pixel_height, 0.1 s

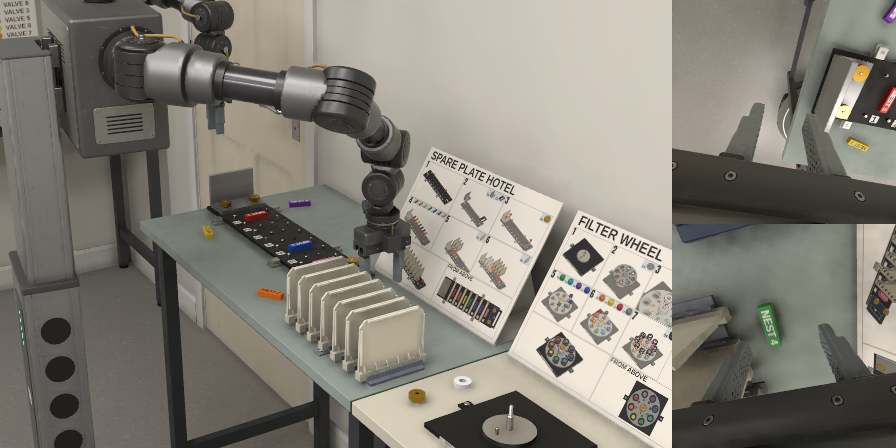R 93 884 1918, 0 100 0, 85 0 53, 68. L -312 750 2573, 0 100 0, 51 0 -86, 40. Base. Camera 947, 0 37 93, 100 0 0

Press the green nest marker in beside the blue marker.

R381279063500500500500 L215126197 B500500500
